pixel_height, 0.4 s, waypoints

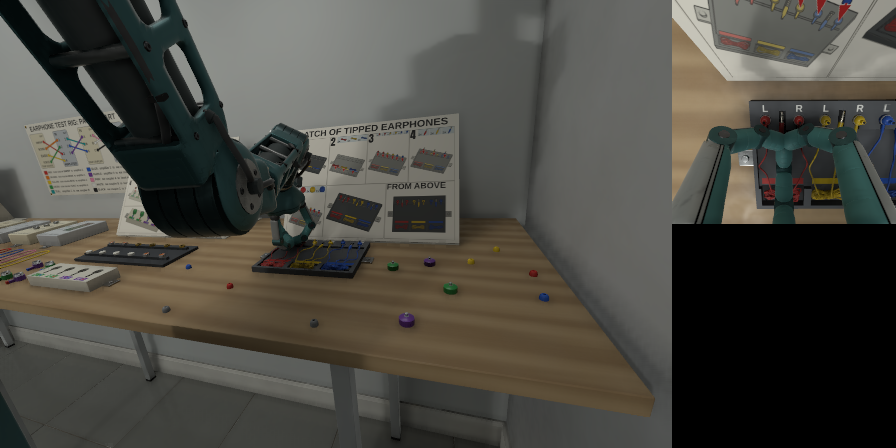R -123 240 640, 6 98 17, 67 9 -74, 0, tips 0 -6 135, 6 3 136, -6 4 136. Base. Camera 255, -3 30 95, 100 10 0

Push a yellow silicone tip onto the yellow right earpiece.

R291239028493500502500t500507493i489493489m511494489 B500500500
